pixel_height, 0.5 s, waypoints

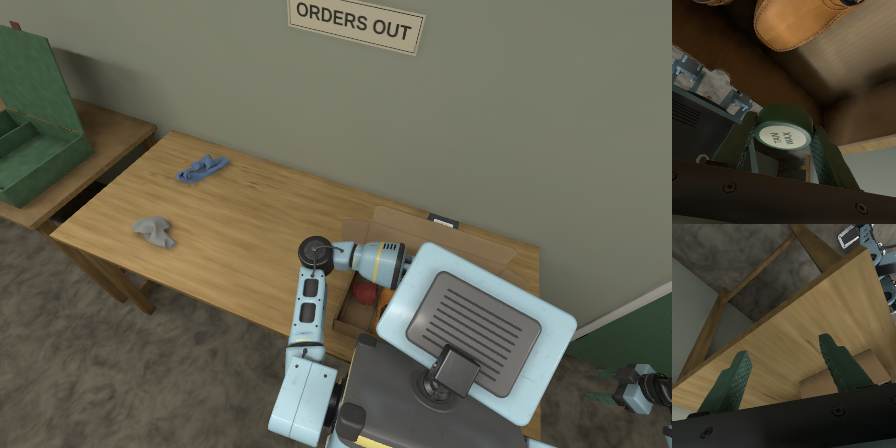R 753 901 182, -23 94 25, -73 0 -68, 70. L 321 929 314, 12 86 -49, 97 0 25, 54. Base. Camera 1071, 5 79 61, 100 -6 0

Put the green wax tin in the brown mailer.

R597384170500500500500 L450341137500511500496 B500500500
